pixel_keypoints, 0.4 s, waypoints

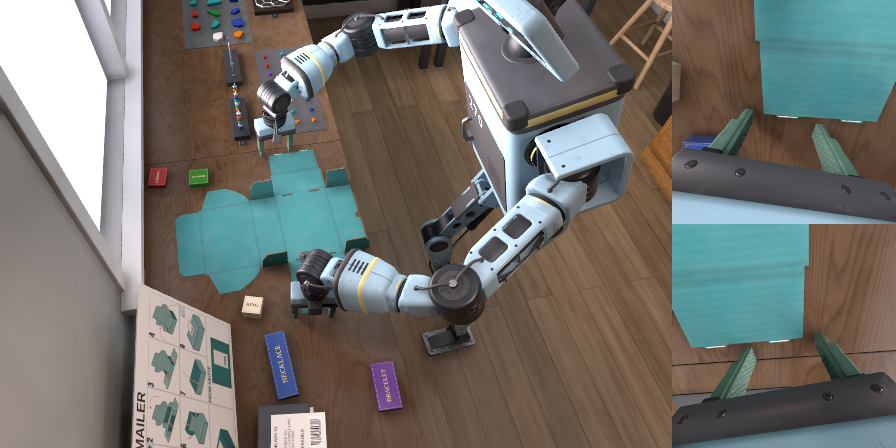R -183 -226 1648, -7 57 82, -93 27 -26, 76. L -56 221 1346, -7 58 81, 100 -1 9, 76. Base. Camera 1252, 3 -57 -82

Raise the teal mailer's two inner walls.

R438353501454388501425401501 L476592511495627509456627512 B500500500
